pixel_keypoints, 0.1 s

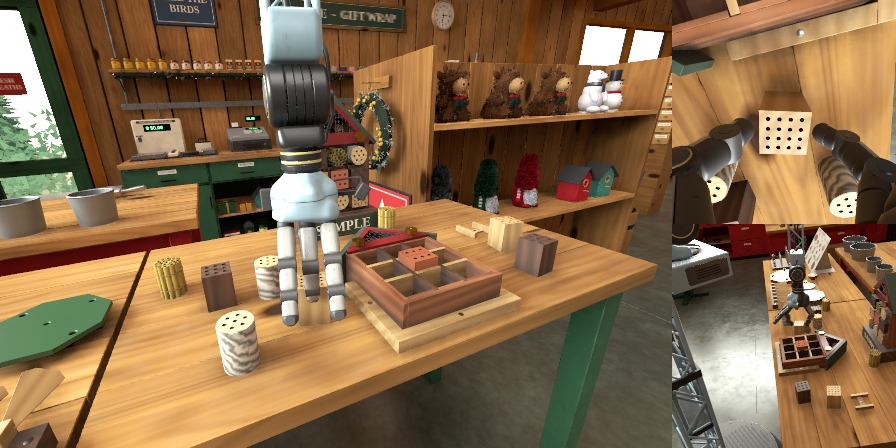R -41 87 510, 5 95 31, 12 30 -95, 60, tips 0 -43 176, 30 125 157, 0 40 178, -30 125 157. Base. Camera 325, -5 -94 -33

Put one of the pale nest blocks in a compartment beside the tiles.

R469472500474563492476593509t500505500i500500500m500495500r500500500 B500500500
